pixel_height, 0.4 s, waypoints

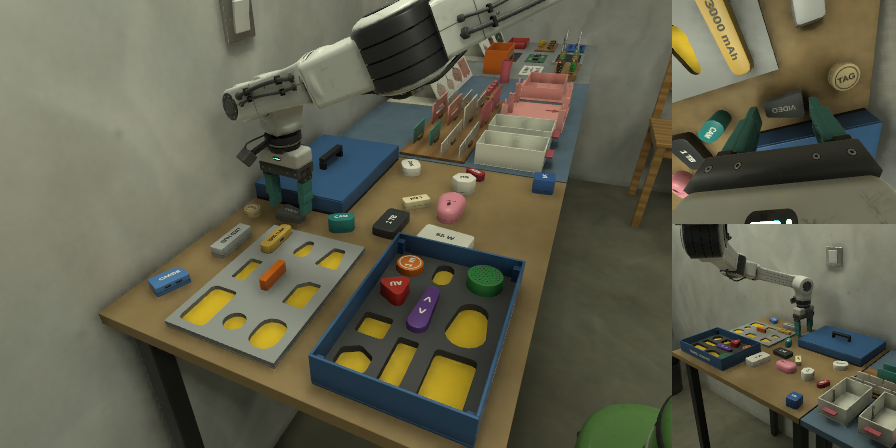R -113 452 825, 0 100 0, -84 0 55, 67. Base. Camera 488, -2 52 85, 100 5 0

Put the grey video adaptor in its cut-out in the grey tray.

R290208023500499500481 B500500500
